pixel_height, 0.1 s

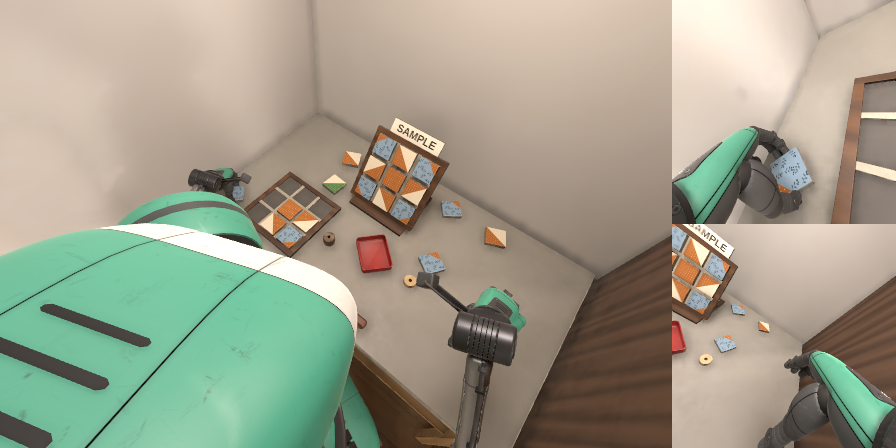R 253 627 182, 1 100 0, 75 0 66, 96, tips 15 -12 123, 21 106 124, 4 106 125, -13 107 122, -28 104 102. L -342 872 674, 1 100 3, 10 2 -99, 53, tips 15 -14 124, 24 -82 125, 6 -82 125, -10 -40 62, -21 -39 56. Base. Camera 890, -1 85 53, 100 1 0

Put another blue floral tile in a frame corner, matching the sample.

R472319263 L232191021500500500486t501487498i499507499m500506499r500500497l501499498 B500500500
